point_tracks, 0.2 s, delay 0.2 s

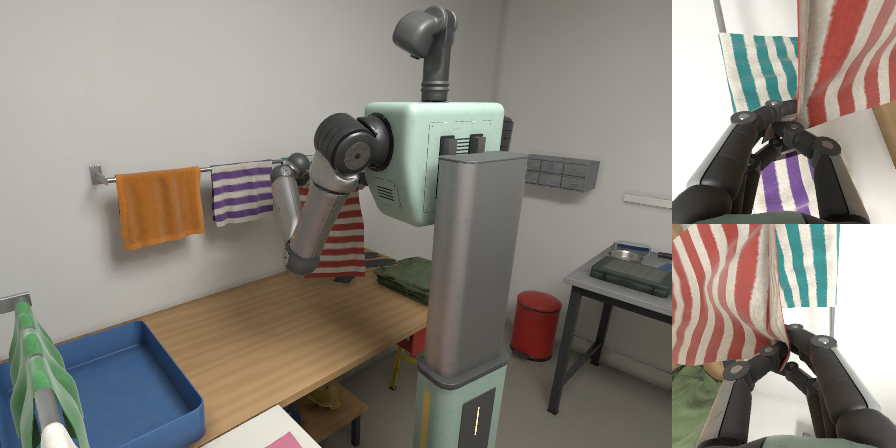R 68 -168 1503, -42 9 90, -6 -100 7, 0, tips 0 -4 144, 23 -5 145, 0 9 149, -23 -12 139. L -130 -171 1514, -4 7 100, -11 99 -7, 0, tips 0 -4 140, 23 7 142, 0 -14 151, -23 11 139. Base. Camera 1550, 1 -95 -30
0: (369.4, 171.0, 1.395)
1: (353.4, 180.2, 1.502)
2: (353.1, 174.9, 1.504)
3: (0.000, -0.004, 0.144)
4: (0.023, -0.005, 0.145)
5: (0.000, 0.009, 0.149)
6: (-0.023, -0.012, 0.139)
10: (298.6, 170.9, 1.394)
11: (299.9, 179.8, 1.513)
12: (300.5, 174.6, 1.514)
13: (0.000, -0.004, 0.140)
14: (0.023, 0.007, 0.142)
15: (0.000, -0.014, 0.151)
16: (-0.023, 0.011, 0.139)
base: (0.000, 0.000, 0.000)

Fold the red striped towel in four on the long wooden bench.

0: (370.0, 179.0, 1.399)
1: (353.7, 190.6, 1.503)
2: (353.2, 185.4, 1.506)
3: (0.000, 0.022, 0.127)
4: (0.023, -0.015, 0.139)
5: (0.000, -0.015, 0.138)
6: (-0.023, -0.013, 0.139)
10: (297.6, 179.2, 1.399)
11: (298.8, 190.2, 1.516)
12: (299.5, 184.8, 1.519)
13: (0.000, -0.021, 0.127)
14: (0.023, 0.013, 0.139)
15: (0.000, 0.016, 0.137)
16: (-0.023, 0.012, 0.139)
